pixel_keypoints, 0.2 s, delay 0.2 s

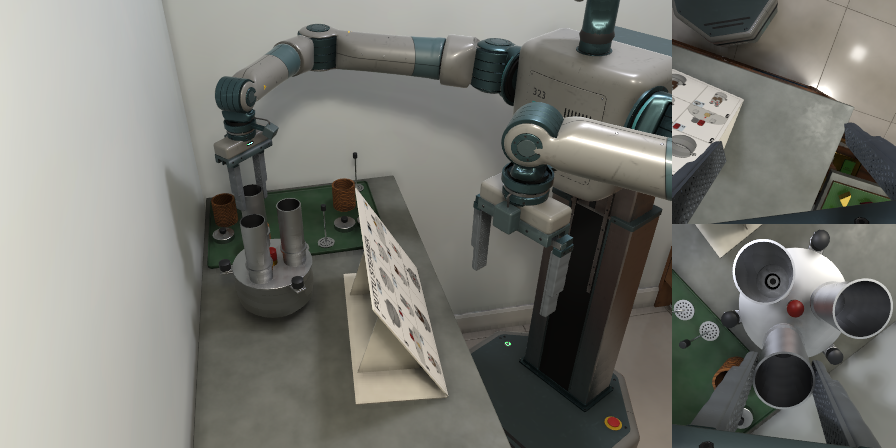R -197 -60 1447, 5 82 58, -66 46 -60, 56. L 277 92 972, 6 81 58, 58 45 -68, 128. Base. Camera 1050, -5 -81 -58

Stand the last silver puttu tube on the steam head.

R409400505426458503405476507 L683493500 B500500500
